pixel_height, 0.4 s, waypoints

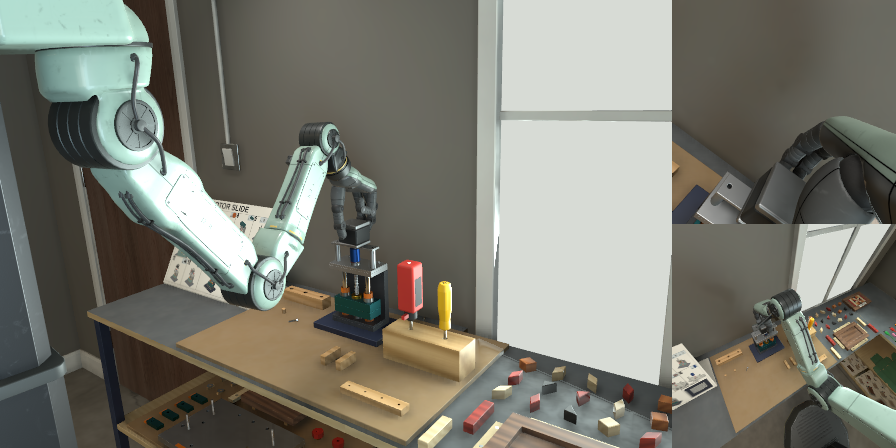R 21 363 1326, 1 100 1, 63 -1 78, 67, tips 20 15 149, 31 101 150, 8 101 150, -13 49 71. Base. Camera 641, -1 26 97, 100 6 0

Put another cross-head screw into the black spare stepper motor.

R352227278500500500499t500498500i500498500m500498500r500499508
